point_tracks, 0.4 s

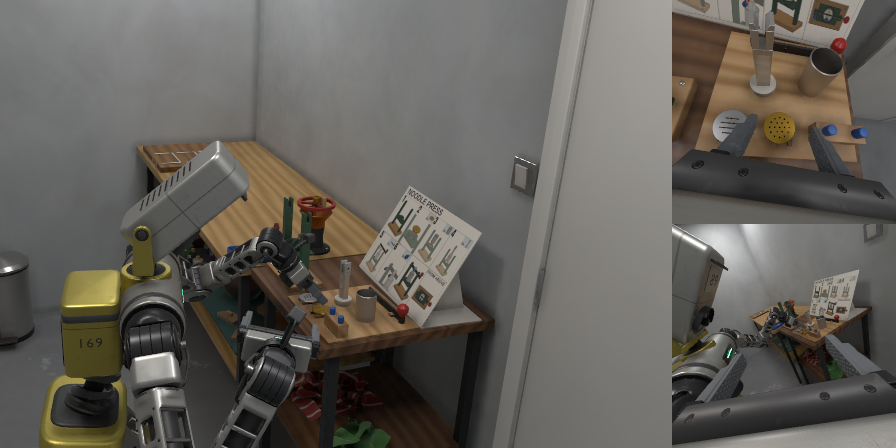R -99 183 1330, 0 -28 96, 98 21 5, 110. L -48 186 1971, 58 67 47, 32 34 -88, 72. Base. Camera 1746, 7 -94 -34
0: (274.9, 353.9, 1.215)
1: (245.1, 317.0, 1.326)
2: (315.6, 331.3, 1.334)
10: (289.8, 263.5, 1.915)
11: (322.3, 299.6, 1.930)
12: (312.1, 285.1, 2.012)
base: (0.000, 0.000, 0.000)

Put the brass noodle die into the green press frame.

0: (274.9, 354.0, 1.215)
1: (245.2, 317.0, 1.326)
2: (315.6, 331.4, 1.334)
10: (290.7, 263.8, 1.917)
11: (323.0, 300.1, 1.933)
12: (312.6, 285.6, 2.014)
